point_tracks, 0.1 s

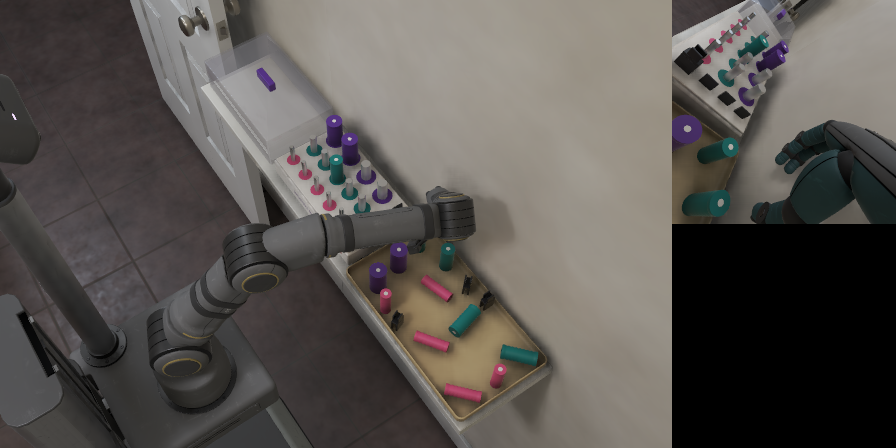R 198 -5 1421, 28 47 84, -24 -81 53, 42, tips 13 12 104, 18 66 105, 4 67 105. Base. Camera 1347, -4 -55 -83
0: (432.1, 187.0, 1.321)
1: (448.7, 234.1, 1.405)
2: (438.3, 206.6, 1.438)
3: (0.013, 0.012, 0.104)
4: (0.018, 0.066, 0.105)
5: (0.004, 0.067, 0.105)
base: (0.000, 0.000, 0.000)

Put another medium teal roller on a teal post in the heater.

0: (436.0, 207.5, 1.358)
1: (454.0, 251.3, 1.443)
2: (441.6, 225.1, 1.476)
